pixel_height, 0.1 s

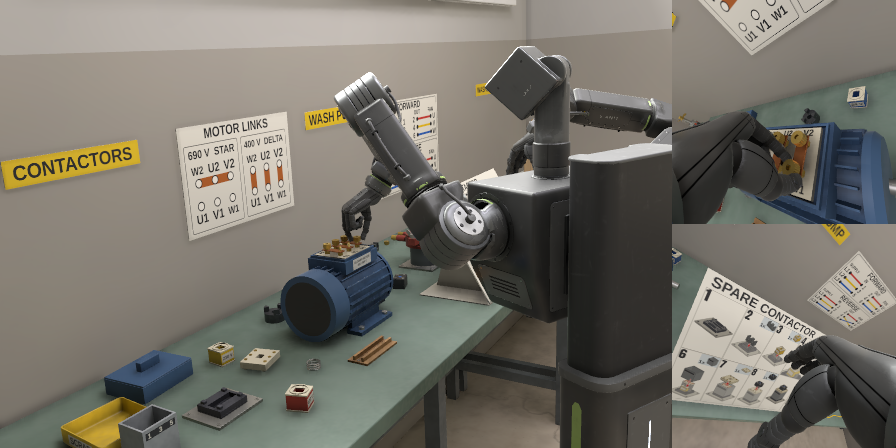R 441 297 1612, 0 100 0, -50 0 87, 81, tips 13 -10 103, 18 89 104, 3 90 105, -11 90 102, -24 88 86. L 23 398 1520, -1 100 0, 99 0 15, 7, tips 13 -25 105, 13 -54 106, 5 -36 62, -8 -33 56, -18 -33 50. Base. Camera 599, -2 23 97, 100 7 0

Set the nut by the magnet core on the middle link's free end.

R523175302 L356235201500532500493t500495499i501507498m500500500r500500500l500500500 B500500500
